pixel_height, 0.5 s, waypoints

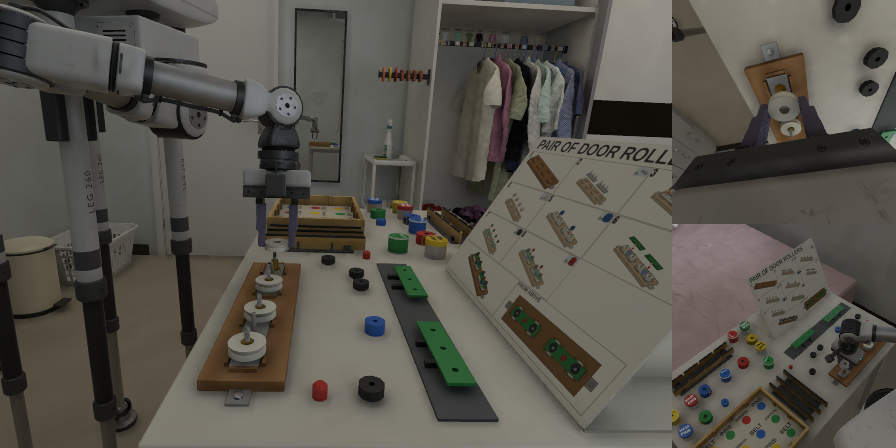R -95 202 657, 1 99 -16, 100 0 4, 40. Base. Camera 274, 1 25 97, 100 -4 0

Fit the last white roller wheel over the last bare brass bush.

R274241068500500500490 B500500500
